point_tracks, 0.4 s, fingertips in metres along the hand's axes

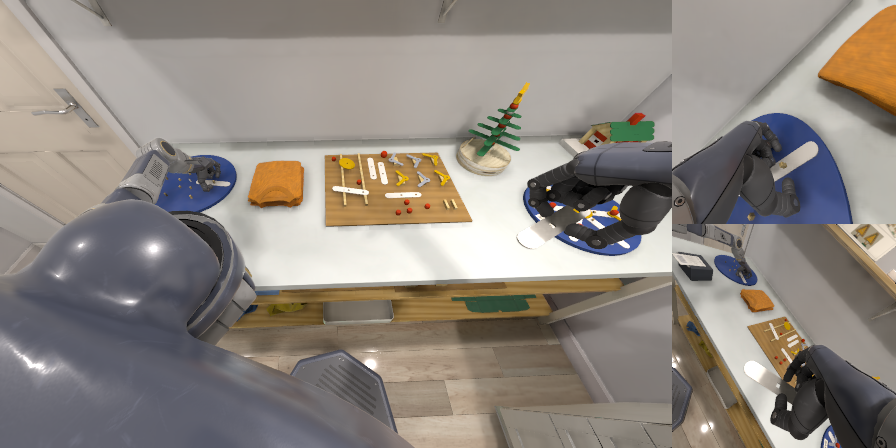R 283 0 291, -1 60 80, -47 -71 53, 10, tips 17 29 107, 18 63 108, 6 45 64, -10 42 58, -22 42 53. L -448 -150 830, 0 60 80, -11 80 -59, 26, tips 16 -19 106, 17 -75 108, 6 -44 74, -10 -40 65, -22 -40 58. Base. Head 32 53. Camera 585, 0 -60 -80
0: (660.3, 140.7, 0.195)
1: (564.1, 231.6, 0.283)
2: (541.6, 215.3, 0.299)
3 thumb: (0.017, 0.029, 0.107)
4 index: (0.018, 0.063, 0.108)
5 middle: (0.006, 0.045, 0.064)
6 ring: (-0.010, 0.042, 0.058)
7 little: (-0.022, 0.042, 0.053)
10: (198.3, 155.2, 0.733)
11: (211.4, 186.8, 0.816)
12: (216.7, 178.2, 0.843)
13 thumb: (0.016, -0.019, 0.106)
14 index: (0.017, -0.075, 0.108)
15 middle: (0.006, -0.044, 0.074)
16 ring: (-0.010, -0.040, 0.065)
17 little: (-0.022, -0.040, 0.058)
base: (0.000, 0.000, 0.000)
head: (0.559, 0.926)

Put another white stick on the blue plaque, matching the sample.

0: (660.5, 140.8, 0.195)
1: (560.3, 228.8, 0.286)
2: (545.2, 217.9, 0.296)
3 thumb: (0.017, 0.031, 0.105)
4 index: (0.019, 0.058, 0.105)
6 ring: (-0.011, 0.042, 0.057)
7 little: (-0.022, 0.042, 0.052)
10: (197.0, 149.0, 0.713)
11: (210.5, 182.0, 0.796)
12: (216.0, 173.4, 0.823)
13 thumb: (0.016, -0.018, 0.106)
14 index: (0.016, -0.076, 0.108)
16 ring: (-0.010, -0.040, 0.066)
17 little: (-0.021, -0.040, 0.059)
